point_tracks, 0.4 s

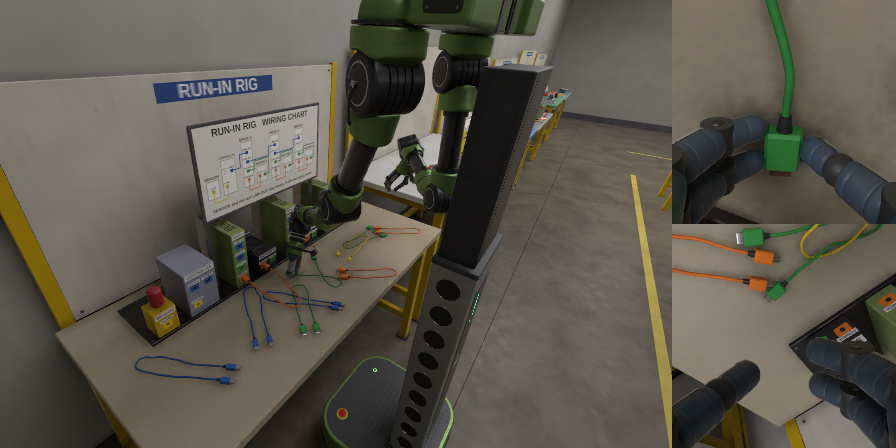R 259 -165 1504, -42 68 60, -84 -3 -54, 28, tips 0 -23 146, 12 22 147, -12 22 147. L -174 191 1305, -17 84 51, -18 48 -86, 19, tips 0 18 146, 12 -19 146, -12 -18 147. Base. Camera 843, 5 -87 -50
0: (405.9, 166.3, 1.432)
1: (395.5, 187.4, 1.517)
2: (387.6, 186.4, 1.491)
3: (0.000, -0.023, 0.146)
4: (0.012, 0.022, 0.147)
5: (-0.012, 0.022, 0.147)
10: (294.4, 246.7, 1.244)
11: (289.7, 274.1, 1.288)
12: (292.7, 268.1, 1.322)
13: (0.000, 0.018, 0.146)
14: (0.012, -0.019, 0.146)
15: (-0.012, -0.018, 0.147)
base: (0.000, 0.000, 0.000)

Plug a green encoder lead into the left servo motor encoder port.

0: (405.8, 166.3, 1.432)
1: (395.4, 187.4, 1.517)
2: (387.5, 186.4, 1.491)
4: (0.012, 0.023, 0.147)
5: (-0.012, 0.023, 0.147)
10: (294.5, 246.9, 1.243)
11: (290.5, 273.0, 1.295)
12: (292.2, 269.6, 1.314)
13: (0.000, 0.001, 0.139)
14: (0.012, -0.006, 0.142)
15: (-0.012, -0.005, 0.142)
